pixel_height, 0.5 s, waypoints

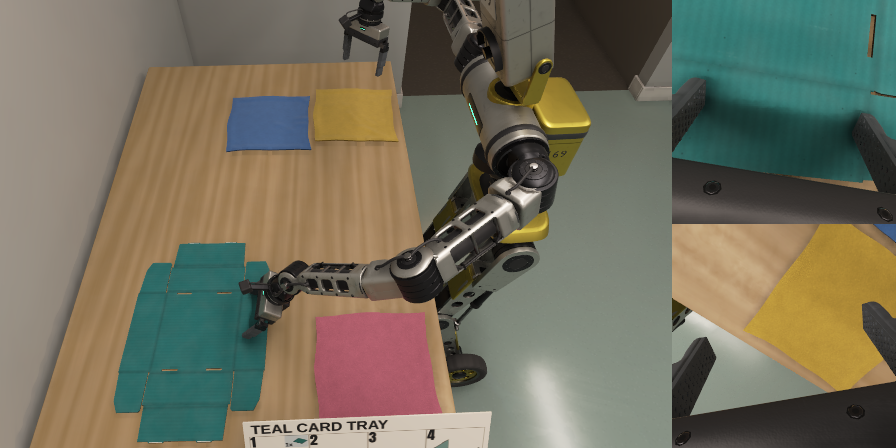R 75 846 1241, -11 99 -13, -75 0 66, 110. L -210 1110 587, -58 81 2, 4 0 100, 110. Base. Camera 1128, 0 79 61, 100 0 0

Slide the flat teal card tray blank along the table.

R361062282 L263284012499498498499 B500500500
